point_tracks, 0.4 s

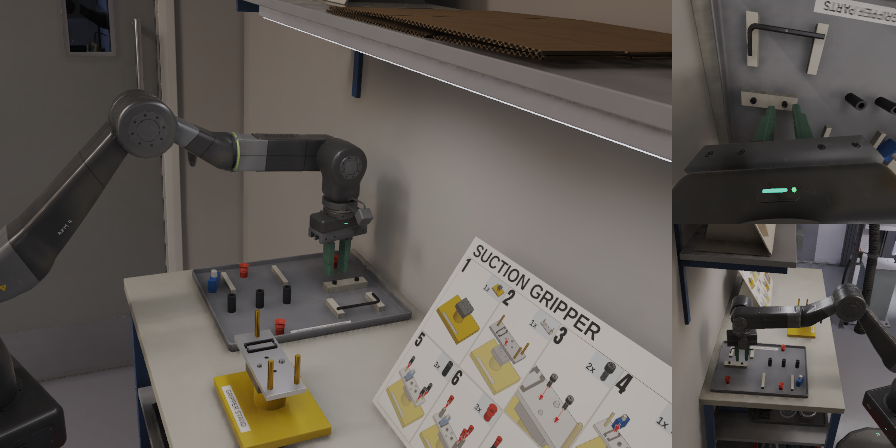R -1 89 1334, -6 92 38, -81 18 -56, 24. Base. Camera 644, 6 -92 -38
0: (338.2, 211.8, 1.289)
1: (343.4, 264.7, 1.346)
2: (325.8, 269.4, 1.322)
base: (0.000, 0.000, 0.000)

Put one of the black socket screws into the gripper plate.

0: (336.8, 222.2, 1.295)
1: (342.3, 274.4, 1.353)
2: (324.9, 279.3, 1.328)
